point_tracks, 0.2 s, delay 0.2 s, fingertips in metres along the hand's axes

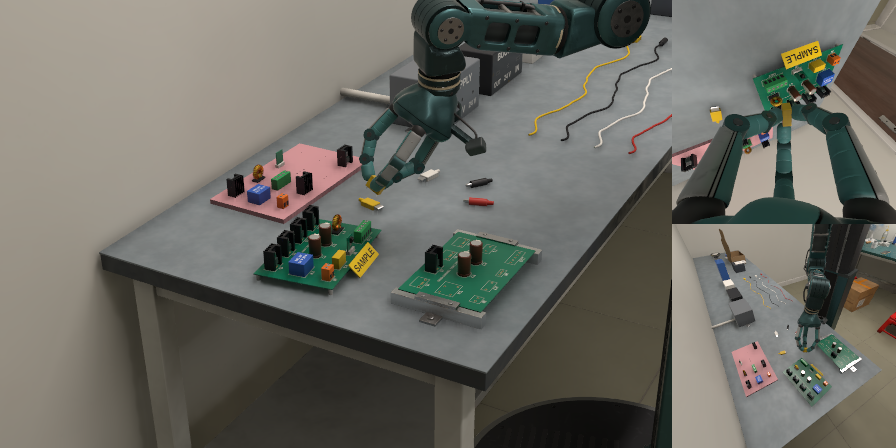R 62 -66 1539, -56 79 24, -72 -32 -61, 11, tips 0 -9 152, 15 8 154, -13 7 152. Base. Camera 763, -4 -88 -47
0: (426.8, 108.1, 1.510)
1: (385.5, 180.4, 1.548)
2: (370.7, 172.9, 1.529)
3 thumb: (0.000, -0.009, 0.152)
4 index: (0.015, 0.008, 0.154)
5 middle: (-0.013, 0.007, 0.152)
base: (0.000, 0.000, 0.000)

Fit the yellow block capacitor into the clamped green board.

0: (452.7, 120.4, 1.428)
1: (430.9, 206.5, 1.456)
2: (417.0, 201.7, 1.458)
3 thumb: (0.000, 0.000, 0.147)
4 index: (0.007, 0.004, 0.150)
5 middle: (-0.007, 0.004, 0.150)
